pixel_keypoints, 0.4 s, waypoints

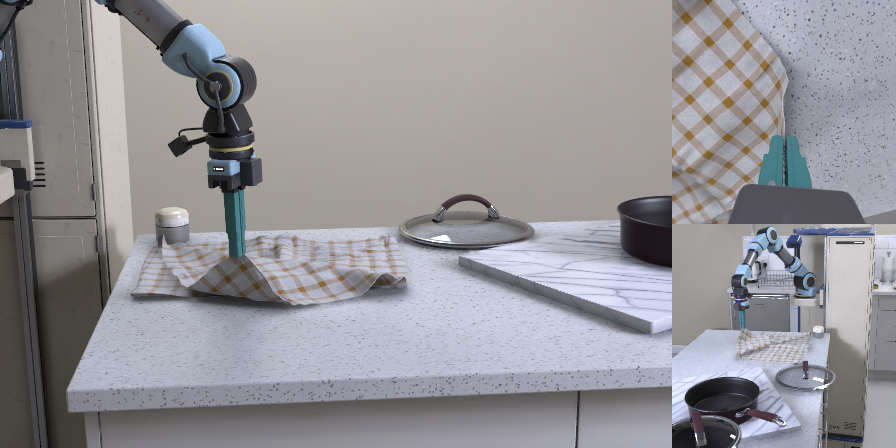R -146 35 1466, 3 96 26, -36 26 -90, 2. Camera 477, -1 -97 -24

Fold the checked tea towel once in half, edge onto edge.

R417343531426457531418463529
